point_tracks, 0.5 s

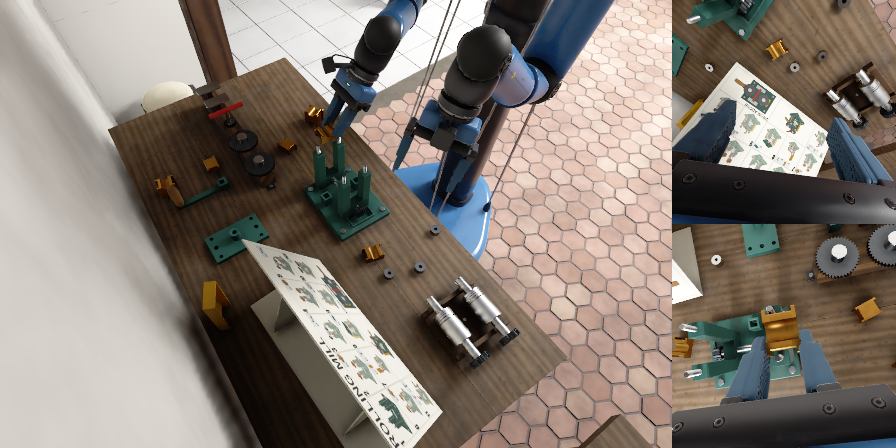R -5 -231 950, -45 69 56, -53 -71 46, 33. L 164 -95 741, -23 68 70, 90 42 -12, 94. Base. Camera 880, -1 -53 -85
0: (357.5, 79.4, 0.883)
1: (338.9, 131.8, 0.938)
2: (327.1, 118.3, 0.963)
10: (452.5, 114.3, 0.657)
11: (453.5, 183.7, 0.734)
12: (395.9, 158.7, 0.747)
base: (0.000, 0.000, 0.000)

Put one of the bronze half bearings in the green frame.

0: (360.6, 88.9, 0.893)
1: (338.7, 136.3, 0.955)
2: (334.1, 131.3, 0.964)
10: (452.6, 114.3, 0.657)
11: (453.8, 183.7, 0.734)
12: (396.1, 158.8, 0.747)
